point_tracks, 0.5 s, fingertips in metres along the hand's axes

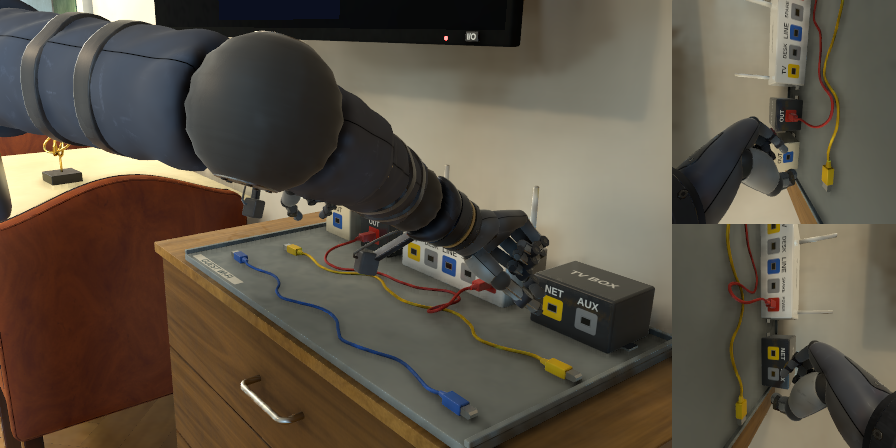R 235 86 783, 69 73 0, 35 -34 87, 15, tips 15 26 124, 15 68 126, 6 44 74, -10 40 66, -21 39 60. L -44 -17 1126, -2 51 86, -99 9 -7, 15, tips 14 -26 124, 15 -68 126, 6 -43 74, -10 -40 66, -22 -40 60. Base. Camera 1247, 0 -96 -29
0: (463.3, 222.0, 0.783)
1: (531.4, 301.8, 0.768)
2: (534.1, 289.0, 0.798)
3 thumb: (0.015, 0.026, 0.124)
4 index: (0.015, 0.068, 0.126)
5 middle: (0.006, 0.044, 0.074)
6 ring: (-0.010, 0.040, 0.066)
7 little: (-0.021, 0.039, 0.060)
10: (308.2, 172.6, 1.022)
11: (299.3, 213.7, 1.124)
12: (319.6, 212.0, 1.127)
13 thumb: (0.014, -0.026, 0.124)
14 index: (0.015, -0.068, 0.126)
15 middle: (0.006, -0.043, 0.074)
16 ring: (-0.010, -0.040, 0.066)
17 little: (-0.022, -0.040, 0.060)
base: (0.000, 0.000, 0.000)

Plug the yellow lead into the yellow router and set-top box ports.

0: (488.4, 232.2, 0.780)
1: (545.0, 322.5, 0.741)
2: (558.4, 311.3, 0.766)
3 thumb: (0.015, 0.027, 0.124)
6 ring: (-0.010, 0.040, 0.065)
10: (315.2, 180.4, 1.033)
11: (288.7, 221.4, 1.124)
12: (307.5, 218.1, 1.138)
13 thumb: (0.015, -0.026, 0.124)
15 middle: (0.006, -0.044, 0.075)
17 little: (-0.021, -0.040, 0.060)
